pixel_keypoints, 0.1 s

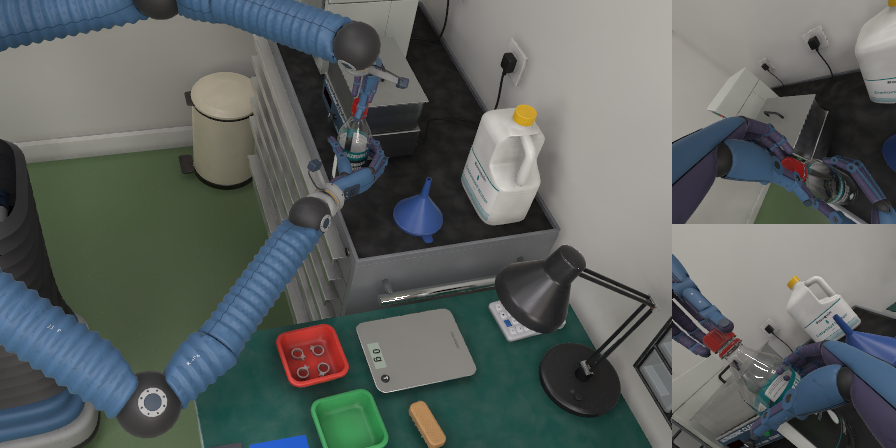R 35 -178 1696, -5 -75 66, 99 4 12, 70, tips 15 -3 145, 23 83 142, 6 83 142, -10 85 137. L 55 -248 1604, -12 66 75, -27 70 -66, 53, tips 15 -7 144, 23 -75 143, 6 -75 142, -10 -76 138. Camera 2100, 12 -66 -74

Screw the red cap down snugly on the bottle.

R518437500498377501532380500t501528503i499478496m500489498r500494499 L532253500520336501528308499t500498500i500502500m500502500r500502500
